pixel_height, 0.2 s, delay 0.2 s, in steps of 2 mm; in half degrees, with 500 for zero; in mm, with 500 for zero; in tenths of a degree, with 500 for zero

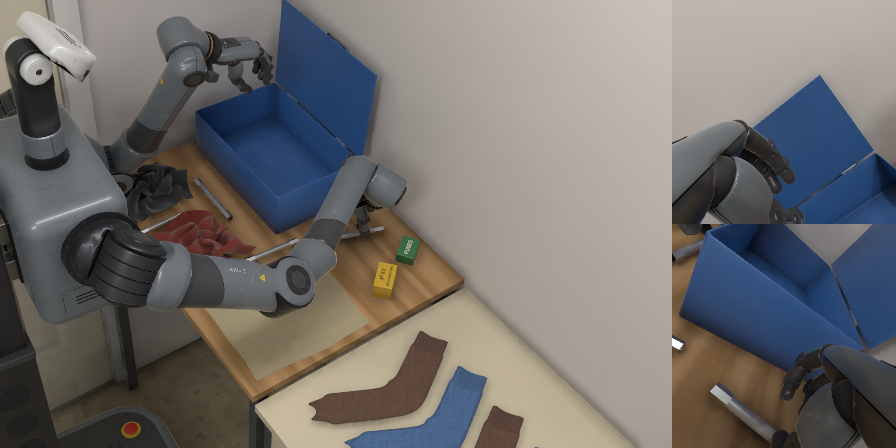R 141 1397 1421, 5 100 1, -34 0 94, 16, tips 17 24 108, 26 69 109, 6 44 75, -13 40 67. L -89 1126 1544, 27 94 19, -75 33 -57, 24, tips 17 -26 123, 25 -67 125, 6 -67 124, -14 -67 121. Base. Camera 2242, 5 70 71, 100 -7 0

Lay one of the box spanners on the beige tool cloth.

R354223418500500501496t501503499i500495499m500500498r500501498 L255081558500500500501t500500500i500500500r500500500 B500500500
